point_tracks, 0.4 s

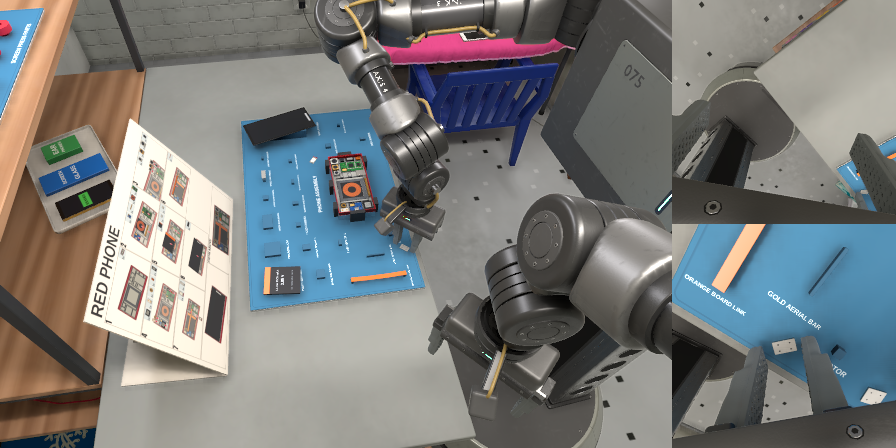R 143 36 975, 0 59 80, -84 -43 32, 28. L 176 188 598, -1 60 80, -76 -52 39, 110. Base. Camera 836, 0 -60 -80
0: (413.0, 204.1, 0.879)
1: (415.6, 246.1, 0.968)
2: (394.7, 235.6, 0.983)
10: (502.7, 333.7, 0.502)
11: (432.0, 341.2, 0.624)
12: (522.5, 408.4, 0.573)
base: (0.000, 0.000, 0.000)

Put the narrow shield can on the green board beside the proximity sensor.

0: (411.8, 205.8, 0.883)
1: (414.5, 247.5, 0.972)
2: (393.7, 237.0, 0.987)
10: (502.7, 333.8, 0.502)
11: (431.9, 341.2, 0.624)
12: (522.5, 408.5, 0.573)
